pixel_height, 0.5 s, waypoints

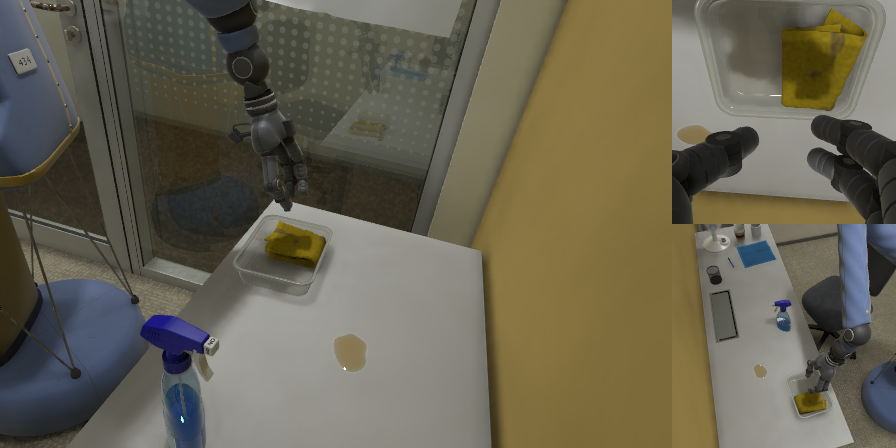R -38 439 757, 37 92 -10, 23 1 97, 42, tips 0 -33 177, 15 32 178, -15 32 178. Camera 627, 7 55 83, 99 -13 0

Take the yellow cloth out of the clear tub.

R293221092501499500499t500500500i500500500m500500500
